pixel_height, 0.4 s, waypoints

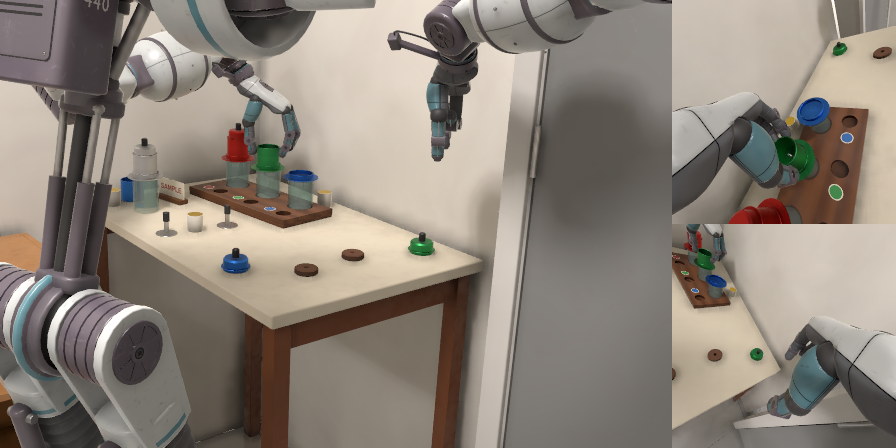R 201 316 1499, -1 100 0, 25 1 97, 50, tips 21 10 153, 21 106 155, 9 54 93. L -139 444 1987, -1 100 1, -100 -1 1, 50, tips 22 -19 154, 34 -89 155, 9 -89 154. Base. Camera 581, 1 30 95, 100 -4 0

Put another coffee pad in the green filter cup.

R441143264500500500501t500500500i500500500m500500500 L271138159500500500521t500508499i500486500m500486500 B500500500
